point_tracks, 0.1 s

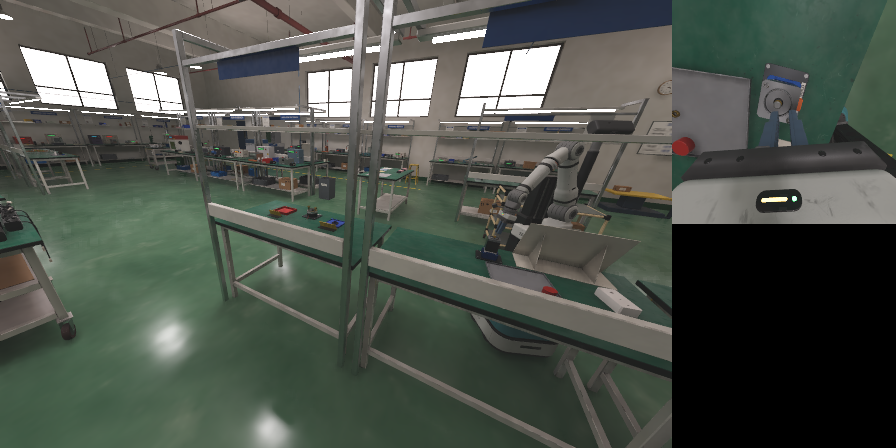R 992 45 1365, -20 90 38, 19 -34 92, 14. Base. Camera 1492, 3 -93 -37
0: (507.4, 212.3, 1.320)
1: (499.0, 231.5, 1.350)
2: (496.4, 229.4, 1.381)
base: (0.000, 0.000, 0.000)

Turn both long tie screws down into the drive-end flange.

0: (506.3, 212.3, 1.318)
1: (497.9, 231.5, 1.350)
2: (496.3, 229.5, 1.380)
